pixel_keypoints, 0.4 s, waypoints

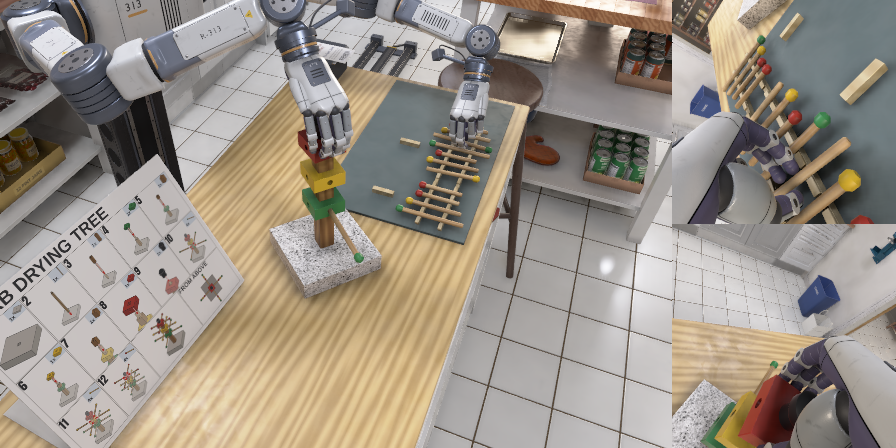R -12 -141 984, 0 71 71, 53 60 -60, 52, tips 14 7 124, 21 75 126, 4 73 126, -12 75 122, -28 69 109. L 300 -199 1413, 15 76 63, 46 -62 64, 14, tips 15 -32 124, 23 -61 125, 6 -61 125, -10 -40 66, -21 -39 59. Base. Camera 882, 1 -71 -70

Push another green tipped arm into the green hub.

R491275500484359495501385505t499537493i499479495m500490497r500494499l500500500 L624307501626370499623379503t500495500i500505500m500504500r500500500l501500501 B500500500
